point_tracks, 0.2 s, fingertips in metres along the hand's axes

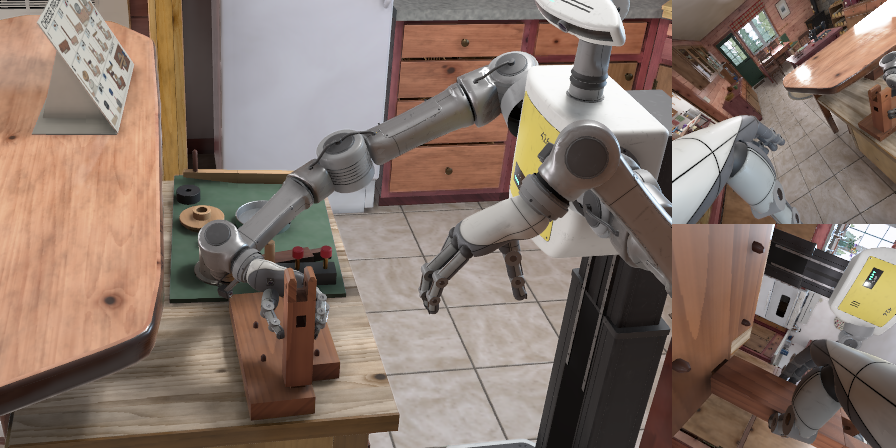R -69 188 1650, 21 72 -66, 97 -8 23, 42, tips 14 22 134, 24 80 136, 7 80 135, -12 80 131. L 180 87 1222, -5 85 52, 98 -5 18, 104, tips 9 10 133, 25 -112 135, 6 -113 135, -11 -113 131. Base. Camera 1163, 5 -85 -52
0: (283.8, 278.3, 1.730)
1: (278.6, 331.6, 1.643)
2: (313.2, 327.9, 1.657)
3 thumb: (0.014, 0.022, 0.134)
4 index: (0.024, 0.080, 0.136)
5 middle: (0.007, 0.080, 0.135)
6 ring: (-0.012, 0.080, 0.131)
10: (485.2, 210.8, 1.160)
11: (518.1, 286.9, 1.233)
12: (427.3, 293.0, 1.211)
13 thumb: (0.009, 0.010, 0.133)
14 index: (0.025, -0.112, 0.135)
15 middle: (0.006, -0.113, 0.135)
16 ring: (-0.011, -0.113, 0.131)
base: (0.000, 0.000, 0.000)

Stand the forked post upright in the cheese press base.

0: (283.6, 281.9, 1.734)
1: (282.4, 335.0, 1.649)
2: (308.9, 332.1, 1.660)
3 thumb: (0.012, 0.055, 0.124)
4 index: (0.023, 0.058, 0.130)
5 middle: (0.007, 0.074, 0.134)
6 ring: (-0.011, 0.075, 0.130)
10: (485.1, 210.7, 1.160)
11: (518.0, 287.0, 1.233)
12: (427.2, 293.0, 1.211)
